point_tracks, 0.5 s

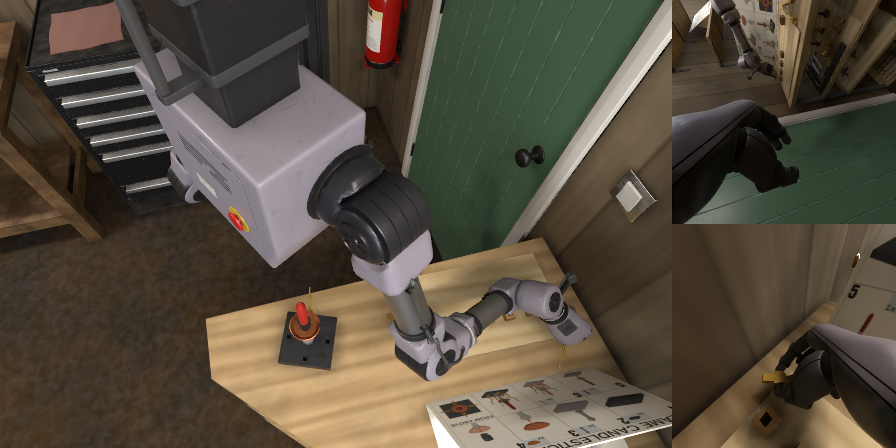R 593 236 1076, 38 3 92, 62 74 -28, 2, tips 13 35 123, 22 59 125, 5 44 63, -12 42 56, -28 39 51. L 75 -242 1235, 71 -12 69, -56 -70 45, 33, tips 15 -23 124, 23 -70 125, 5 -70 125, -11 -40 66, -27 -38 59. Base. Camera 1100, -1 -52 -85
0: (576.6, 325.4, 0.965)
1: (566.5, 313.0, 1.079)
2: (573.2, 319.9, 1.073)
3: (0.013, 0.035, 0.123)
4: (0.022, 0.059, 0.125)
5: (0.005, 0.044, 0.063)
6: (-0.012, 0.042, 0.056)
7: (-0.028, 0.039, 0.051)
10: (331.3, 139.0, 1.152)
11: (355.7, 134.0, 1.247)
12: (366.4, 145.2, 1.224)
13: (0.015, -0.023, 0.124)
14: (0.023, -0.070, 0.125)
15: (0.005, -0.070, 0.125)
16: (-0.011, -0.040, 0.066)
17: (-0.027, -0.038, 0.059)
base: (0.000, 0.000, 0.000)

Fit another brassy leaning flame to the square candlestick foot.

0: (578.1, 316.3, 0.949)
1: (566.0, 306.1, 1.064)
2: (572.8, 311.9, 1.058)
3: (0.020, 0.056, 0.115)
4: (0.020, 0.039, 0.115)
5: (0.005, 0.045, 0.062)
6: (-0.012, 0.043, 0.056)
7: (-0.027, 0.039, 0.051)
10: (331.4, 139.1, 1.153)
11: (355.8, 134.1, 1.248)
12: (366.4, 145.3, 1.224)
13: (0.015, -0.022, 0.124)
14: (0.023, -0.071, 0.125)
15: (0.005, -0.071, 0.125)
